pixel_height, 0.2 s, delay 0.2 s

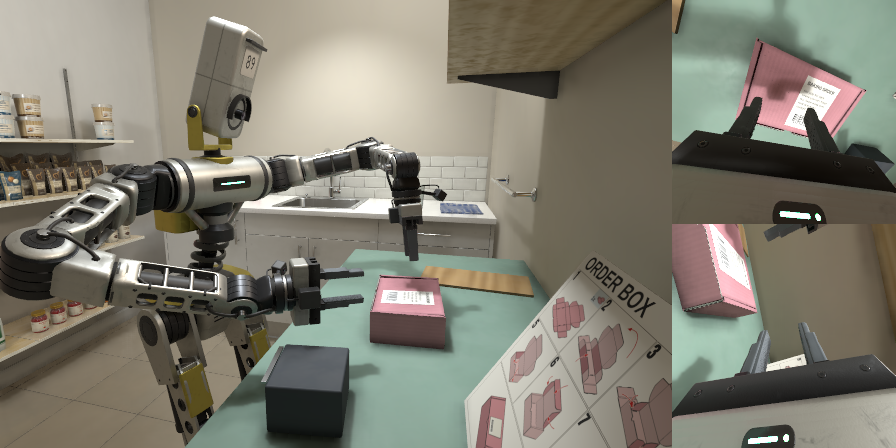R 37 255 669, 97 0 26, 0 -100 0, 40. L 180 254 885, 9 99 -11, -3 -11 -99, 60. Base. Camera 405, 0 20 98, 100 0 0

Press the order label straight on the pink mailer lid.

R355285150500500500500 L398238162489483501500 B500500500
